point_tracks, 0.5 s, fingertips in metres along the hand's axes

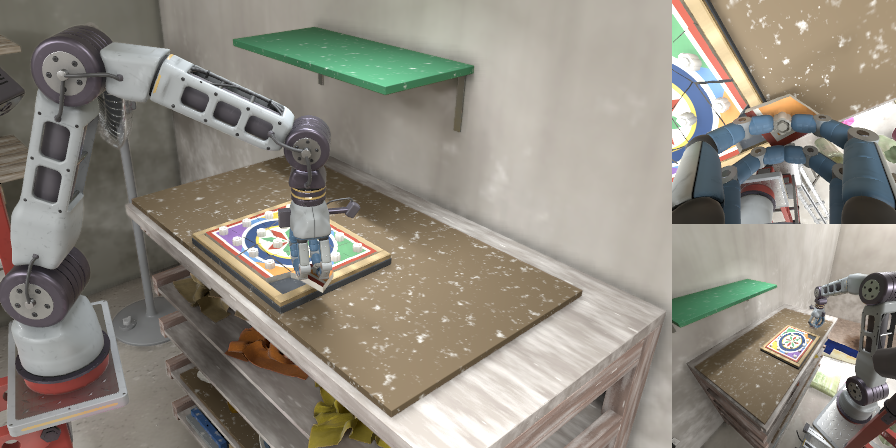R -48 90 1157, -1 89 47, 25 45 -86, 14, tips 18 -16 131, 18 14 131, -18 5 129, -18 -5 129. Base. Camera 712, 0 -88 -47
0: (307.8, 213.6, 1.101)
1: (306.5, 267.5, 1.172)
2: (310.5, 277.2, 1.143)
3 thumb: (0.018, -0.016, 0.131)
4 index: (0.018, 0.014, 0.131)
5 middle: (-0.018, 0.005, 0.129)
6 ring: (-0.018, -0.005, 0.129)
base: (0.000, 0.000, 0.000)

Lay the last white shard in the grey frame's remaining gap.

0: (294.9, 210.6, 1.115)
1: (291.4, 267.4, 1.175)
2: (300.6, 270.3, 1.166)
3 thumb: (0.018, -0.005, 0.125)
4 index: (0.018, -0.002, 0.121)
5 middle: (-0.018, -0.008, 0.121)
6 ring: (-0.018, 0.008, 0.121)
